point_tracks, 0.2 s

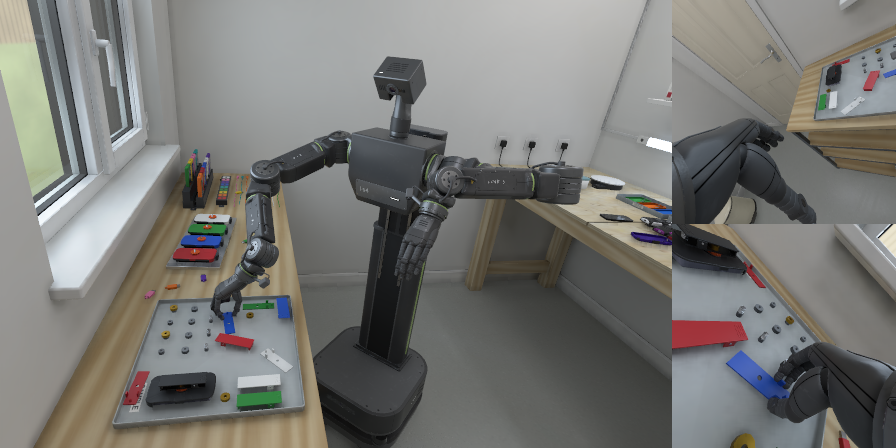R -301 250 1097, -8 91 42, -94 7 -34, 20, tips 13 23 104, 21 55 106, 5 55 105, -8 34 53, -17 33 48. L 168 91 900, -8 90 42, 57 -30 76, 81, tips 13 10 103, 18 -89 104, 3 -90 105, -11 -90 102, -24 -88 86. Base. Camera 1525, 8 -91 -42
0: (225.5, 276.1, 1.047)
1: (234.2, 311.6, 1.104)
2: (219.5, 313.8, 1.090)
3: (0.013, 0.023, 0.104)
4: (0.021, 0.055, 0.106)
5: (0.005, 0.055, 0.105)
6: (-0.008, 0.034, 0.053)
7: (-0.017, 0.033, 0.048)
10: (417.2, 215.0, 0.850)
11: (417.4, 255.0, 0.938)
12: (398.4, 271.7, 0.861)
13: (0.013, 0.010, 0.103)
14: (0.018, -0.089, 0.104)
15: (0.003, -0.090, 0.105)
16: (-0.011, -0.090, 0.102)
17: (-0.024, -0.088, 0.086)
base: (0.000, 0.000, 0.000)

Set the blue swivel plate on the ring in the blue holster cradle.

0: (225.2, 271.5, 1.041)
1: (231.2, 307.9, 1.095)
2: (222.1, 309.2, 1.087)
3: (0.014, 0.030, 0.103)
4: (0.020, 0.050, 0.104)
5: (0.005, 0.051, 0.104)
6: (-0.008, 0.034, 0.051)
7: (-0.017, 0.033, 0.047)
10: (417.1, 214.9, 0.850)
11: (417.4, 254.9, 0.938)
12: (398.3, 271.5, 0.861)
